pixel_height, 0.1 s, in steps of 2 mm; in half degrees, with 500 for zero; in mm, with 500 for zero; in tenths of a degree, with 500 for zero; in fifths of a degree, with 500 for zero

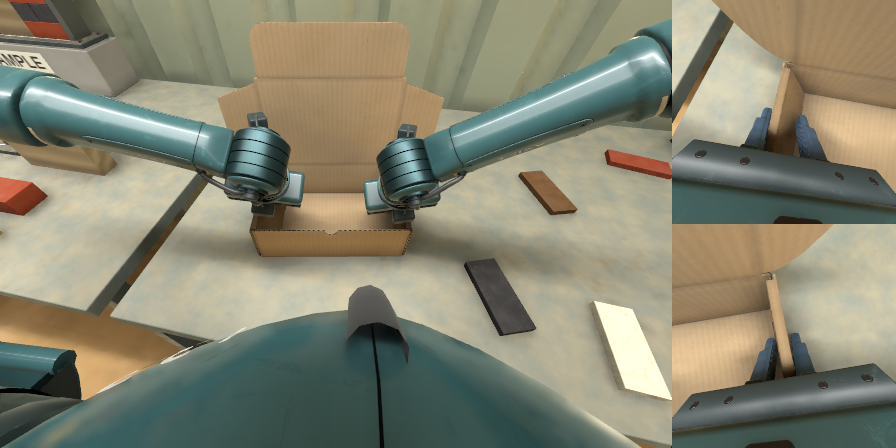R 118 384 357, 16 84 51, 98 -19 0, 21. L -124 362 357, -18 82 54, 98 20 2, 35. Base. Head 6 51. Camera 1257, 0 78 63, 100 0 0

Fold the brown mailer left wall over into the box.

R395209430503500498497 L266201442498499501490 B500500500 E500500
